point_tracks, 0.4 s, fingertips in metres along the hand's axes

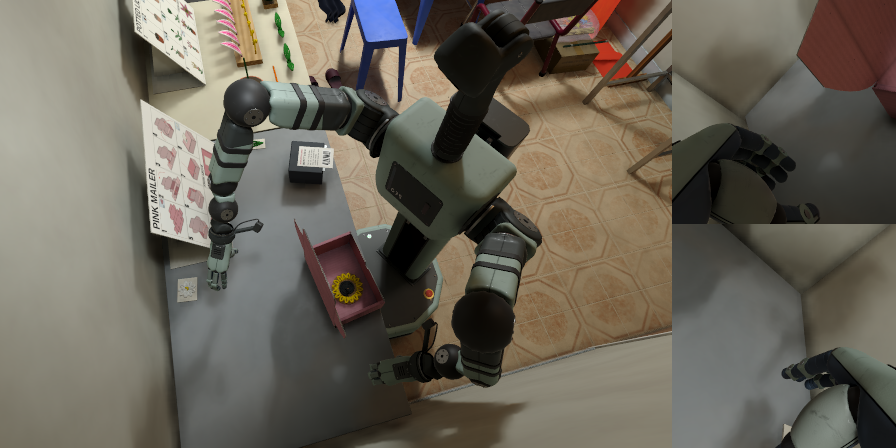R -294 126 1077, -4 43 90, -24 87 -43, 81, tips 12 -16 101, 17 86 105, 4 95 103, -11 96 99. L 117 349 965, -15 33 93, 96 -18 22, 32, tips 13 -17 105, 17 -62 105, 3 -61 106, -10 -62 102. Base. Camera 1161, 4 -41 -91
0: (217.7, 253.0, 0.969)
1: (234.2, 252.3, 1.099)
2: (220.9, 286.1, 1.056)
3 thumb: (0.012, -0.016, 0.101)
4 index: (0.017, 0.086, 0.105)
5 middle: (0.004, 0.095, 0.103)
6 ring: (-0.011, 0.096, 0.099)
10: (397.4, 365.8, 0.853)
11: (392.6, 362.6, 0.971)
12: (372.7, 368.1, 0.960)
13 thumb: (0.013, -0.017, 0.105)
14 index: (0.017, -0.062, 0.105)
15 middle: (0.003, -0.061, 0.106)
16 ring: (-0.010, -0.062, 0.102)
base: (0.000, 0.000, 0.000)

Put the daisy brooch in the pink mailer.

0: (204.0, 258.0, 0.971)
1: (225.6, 259.8, 1.097)
2: (204.3, 287.2, 1.061)
3 thumb: (0.012, -0.007, 0.104)
4 index: (0.018, 0.082, 0.106)
5 middle: (0.004, 0.082, 0.105)
6 ring: (-0.011, 0.083, 0.102)
10: (397.5, 365.7, 0.854)
11: (392.6, 362.6, 0.971)
12: (372.9, 368.0, 0.960)
15 middle: (0.003, -0.062, 0.105)
